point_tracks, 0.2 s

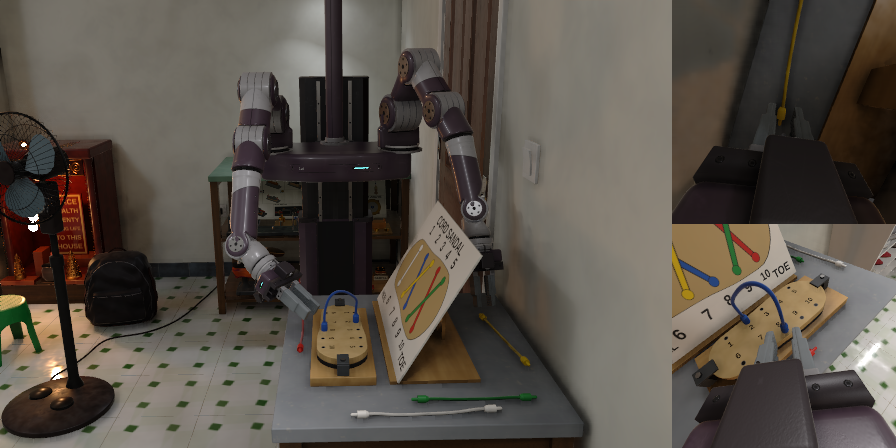R -61 189 1345, 71 60 -35, -58 22 -79, 24. L 356 187 1461, 8 99 -10, -98 6 -17, 24. Base. Camera 1433, -1 -96 -27
0: (270.9, 274.0, 1.387)
1: (313.7, 305.1, 1.362)
2: (301.5, 311.7, 1.327)
10: (478.2, 250.9, 1.473)
11: (474.6, 301.4, 1.457)
12: (491.8, 299.9, 1.464)
base: (0.000, 0.000, 0.000)

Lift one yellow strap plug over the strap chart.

0: (270.9, 274.0, 1.387)
1: (313.7, 305.0, 1.362)
2: (301.5, 311.7, 1.327)
10: (477.8, 252.9, 1.474)
11: (473.4, 303.4, 1.458)
12: (492.2, 301.8, 1.466)
